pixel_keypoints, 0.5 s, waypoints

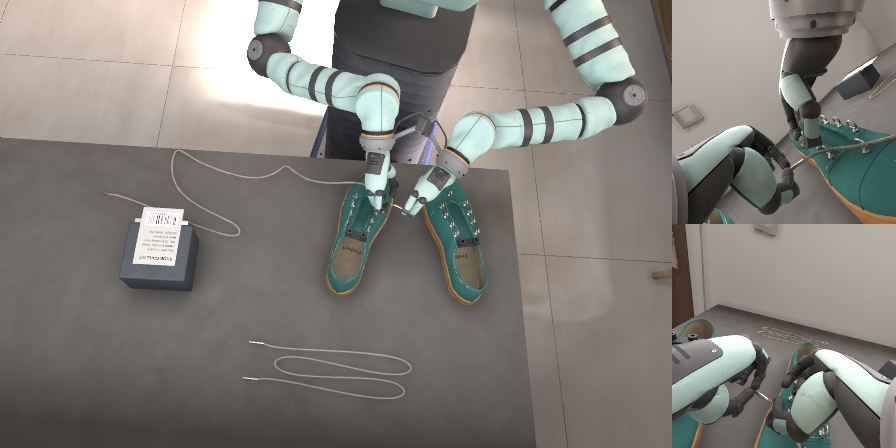R 105 -42 1030, 36 57 74, -44 80 -40, 7, tips 14 26 90, 15 53 91, 5 37 62. L 134 -23 1037, -46 62 64, 40 -50 77, 0, tips 15 -31 90, 16 -43 92, 6 -37 57. Base. Camera 1014, 6 -39 -92

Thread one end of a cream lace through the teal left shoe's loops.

R545420511561469513557481516t500506500i500496500m500500500 L602419500568477502565486498t500498499i500502499m500500500 B500500500
